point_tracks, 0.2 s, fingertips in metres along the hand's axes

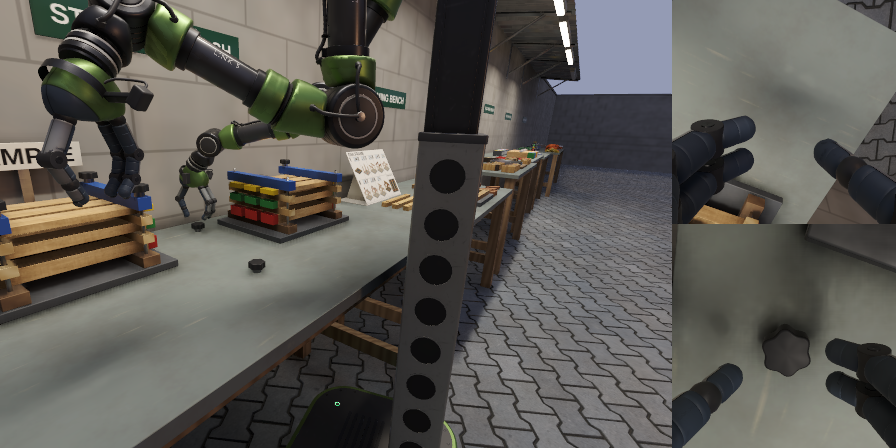R -442 -33 1116, -4 96 28, 97 10 -21, 53, tips 0 -36 145, 12 35 147, -12 34 146. L -305 -45 454, -4 96 28, -25 26 -93, 37, tips 0 28 145, 12 -26 146, -12 -27 147. Base. Camera 354, 4 -96 -28
0: (192.7, 174.7, 1.082)
1: (185.3, 211.4, 1.123)
2: (205.8, 213.6, 1.108)
3 thumb: (0.000, -0.036, 0.145)
4 index: (0.012, 0.035, 0.147)
5 middle: (-0.012, 0.034, 0.146)
10: (83.8, 89.5, 0.421)
11: (78.1, 192.5, 0.428)
12: (117.3, 184.9, 0.481)
13 thumb: (0.000, 0.028, 0.145)
14 index: (0.012, -0.026, 0.146)
15 middle: (-0.012, -0.027, 0.147)
base: (0.000, 0.000, 0.000)

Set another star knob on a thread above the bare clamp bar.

0: (192.7, 176.0, 1.083)
1: (185.2, 212.6, 1.124)
2: (205.9, 214.8, 1.109)
3 thumb: (0.000, -0.036, 0.146)
4 index: (0.012, 0.034, 0.147)
5 middle: (-0.012, 0.035, 0.146)
10: (83.7, 89.5, 0.421)
11: (77.9, 192.5, 0.428)
12: (117.2, 185.0, 0.481)
15 middle: (-0.012, -0.026, 0.146)
